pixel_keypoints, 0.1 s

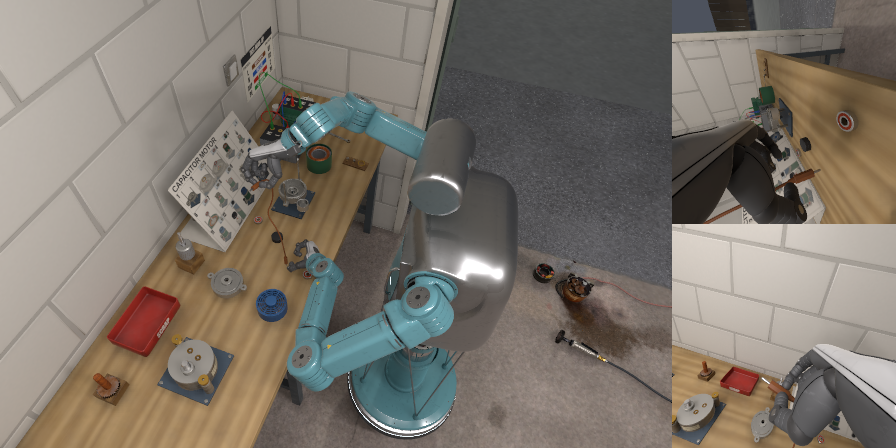R -191 -89 1117, -24 88 42, -89 -36 26, 0, tips 19 37 105, 18 59 107, 6 46 62. L -142 106 1452, -80 19 57, -26 75 -61, 25, tips 16 -20 107, 16 -75 108, 6 -44 75. Base. Camera 1323, 2 -61 -79

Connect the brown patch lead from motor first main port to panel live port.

R430375500t501509494i502490494m500500500 L480541506449559503454539508t500500500i500500500m500501500 B500500500
